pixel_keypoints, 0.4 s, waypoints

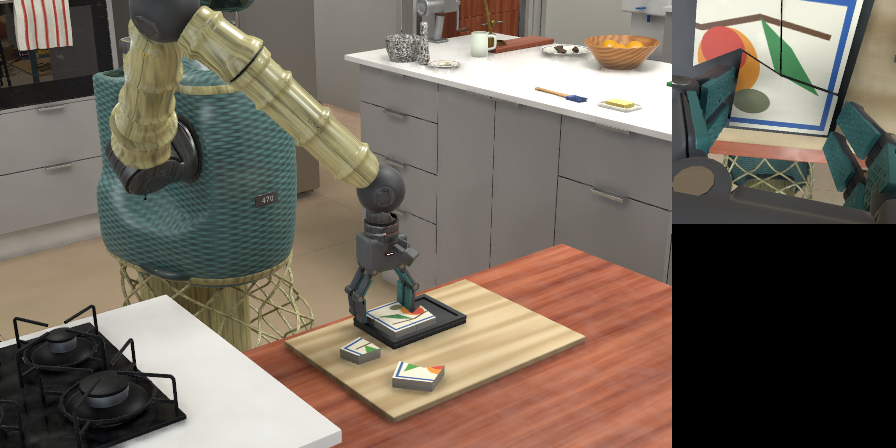R 86 155 1758, 3 93 36, -91 17 -39, 87. Camera 818, -3 -93 -36

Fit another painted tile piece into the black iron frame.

R545522494570603494520620493
